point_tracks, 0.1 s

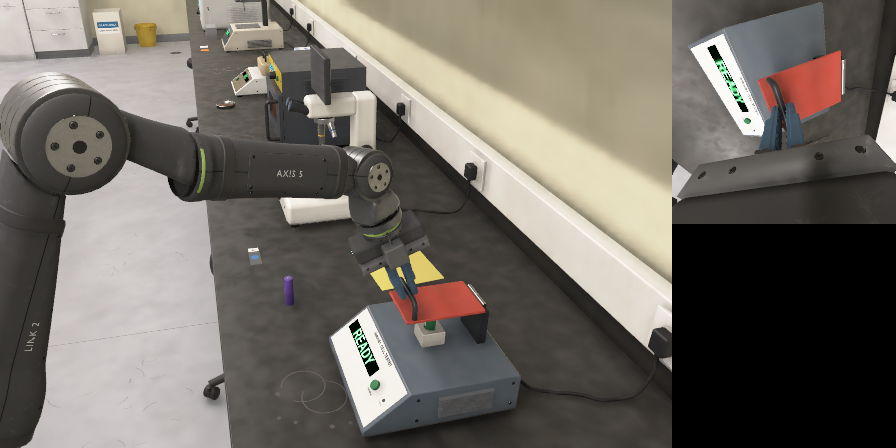R 113 103 962, 35 79 51, 91 -42 2, 9. Camera 734, -1 -88 -47
0: (382.5, 229.0, 0.901)
1: (397.2, 290.9, 0.962)
2: (413.3, 283.5, 0.963)

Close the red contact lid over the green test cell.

0: (381.8, 231.8, 0.903)
1: (392.3, 295.3, 0.964)
2: (416.7, 283.8, 0.965)
